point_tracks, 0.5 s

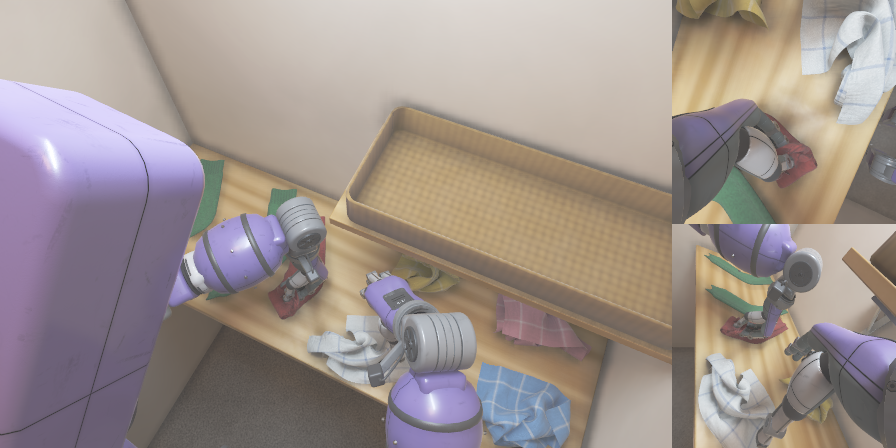R 76 158 808, 5 49 87, -40 -79 47, 96, tips 15 -12 123, 21 106 124, 4 107 125, -13 107 122. L -92 142 985, -57 66 49, -66 -2 -75, 0, tips 17 -43 122, 21 -59 125, 5 -54 124, -13 -51 122. Base. Camera 1748, -5 -49 -87
0: (384.8, 293.7, 0.704)
1: (398.4, 353.7, 0.781)
2: (366.6, 290.4, 0.835)
3: (0.015, -0.012, 0.123)
4: (0.021, 0.106, 0.124)
5: (0.004, 0.107, 0.125)
6: (-0.013, 0.107, 0.122)
10: (322.5, 257.1, 0.927)
11: (284.6, 295.7, 0.978)
12: (292.0, 294.9, 0.993)
13: (0.017, -0.043, 0.122)
14: (0.021, -0.059, 0.125)
15: (0.005, -0.054, 0.124)
16: (-0.013, -0.051, 0.122)
base: (0.000, 0.000, 0.000)

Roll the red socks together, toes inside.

0: (384.9, 293.5, 0.704)
1: (398.4, 353.6, 0.782)
2: (366.7, 290.2, 0.836)
5: (0.004, 0.106, 0.125)
10: (321.2, 257.2, 0.925)
11: (282.7, 296.0, 0.975)
12: (291.8, 294.9, 0.993)
13: (0.015, -0.036, 0.125)
14: (0.021, -0.057, 0.126)
15: (0.004, -0.057, 0.126)
16: (-0.013, -0.057, 0.122)
